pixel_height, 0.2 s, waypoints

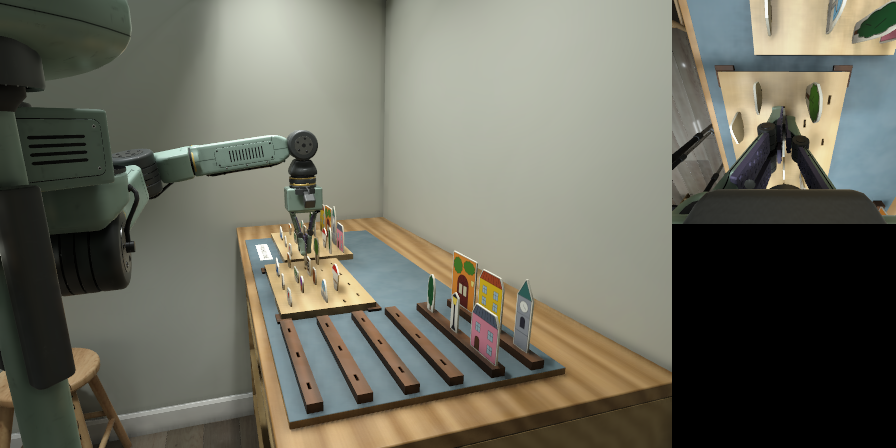R -80 284 976, 0 100 0, 96 0 26, 2. Base. Camera 369, 0 23 97, 100 1 0

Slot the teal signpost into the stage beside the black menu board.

R304247082499500500498 B500500500
